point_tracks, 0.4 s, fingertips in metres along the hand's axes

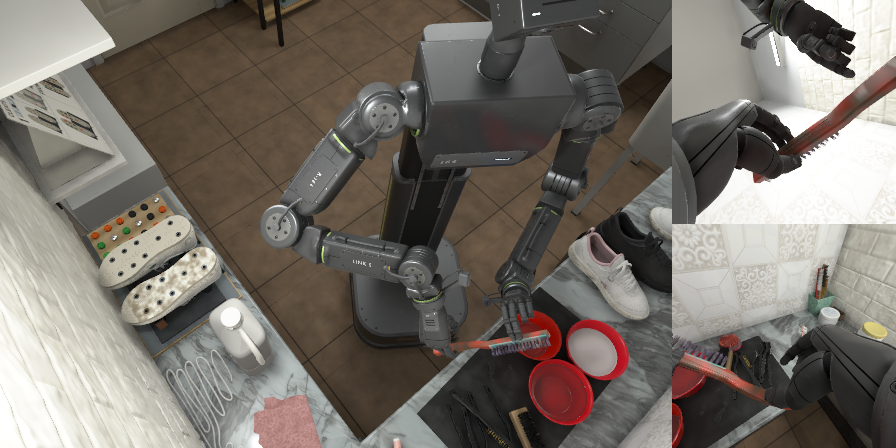R 251 248 998, 56 44 70, -19 89 -41, 21, tips 12 16 104, 13 63 105, 5 37 63, -8 34 56, -18 33 50. L 381 237 996, 3 84 -55, 49 47 74, 14, tips 15 -25 105, 20 -51 105, 6 -52 105, -9 -36 47, -18 -35 43. Base. Camera 1271, 0 -49 -87
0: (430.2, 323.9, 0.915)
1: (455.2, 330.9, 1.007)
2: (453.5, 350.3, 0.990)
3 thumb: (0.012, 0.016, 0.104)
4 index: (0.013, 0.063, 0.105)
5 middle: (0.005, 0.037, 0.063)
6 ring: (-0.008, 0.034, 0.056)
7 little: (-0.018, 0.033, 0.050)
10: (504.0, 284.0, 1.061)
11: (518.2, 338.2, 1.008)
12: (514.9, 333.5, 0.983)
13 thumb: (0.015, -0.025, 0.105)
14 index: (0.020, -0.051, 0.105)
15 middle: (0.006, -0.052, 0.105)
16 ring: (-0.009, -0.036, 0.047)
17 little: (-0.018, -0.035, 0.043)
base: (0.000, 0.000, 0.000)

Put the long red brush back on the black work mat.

0: (442.2, 324.7, 0.919)
1: (465.6, 331.2, 1.012)
2: (464.0, 350.6, 0.996)
4 index: (0.013, 0.062, 0.105)
5 middle: (0.005, 0.036, 0.062)
7 little: (-0.017, 0.033, 0.050)
10: (504.0, 284.1, 1.061)
11: (517.5, 337.3, 1.003)
12: (515.6, 334.5, 0.988)
13 thumb: (0.018, -0.050, 0.095)
14 index: (0.018, -0.037, 0.100)
15 middle: (0.005, -0.043, 0.101)
16 ring: (-0.009, -0.035, 0.047)
